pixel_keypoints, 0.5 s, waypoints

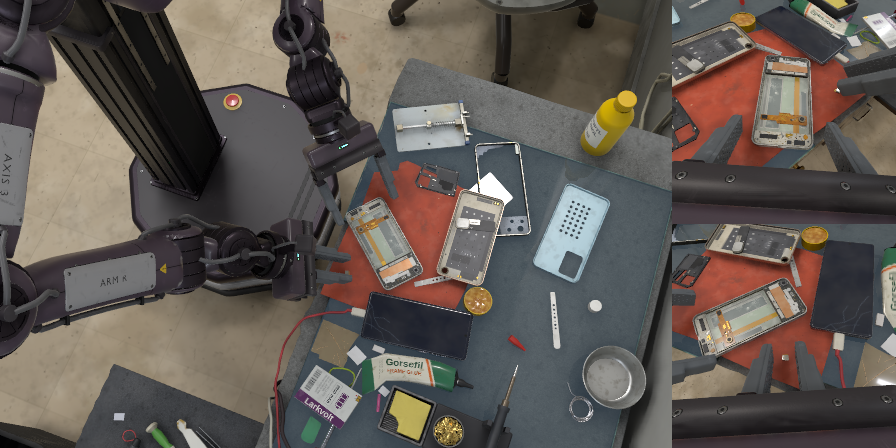R 9 68 1085, 74 17 65, 7 95 -32, 23. L 46 -32 1121, 38 86 33, -89 44 -11, 86. Camera 1083, -4 -32 -95

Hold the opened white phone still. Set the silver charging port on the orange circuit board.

R448553516508553514509585516 L501374510502493510555455509
